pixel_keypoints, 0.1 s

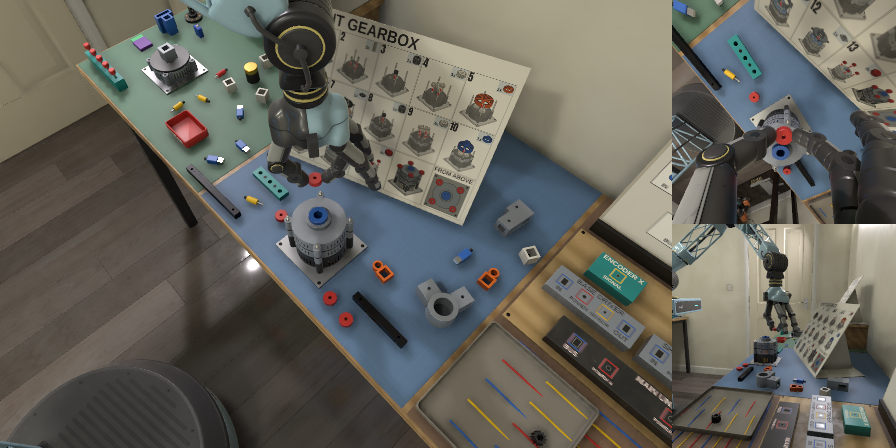R -36 -82 742, 2 52 86, 99 -13 5, 19, tips 0 -22 175, 30 95 176, 0 20 177, -30 96 176. Camera 746, -2 -52 -86

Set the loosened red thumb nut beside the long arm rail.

R462347492462428491475420496t500507497i500500500m500488496r500500500
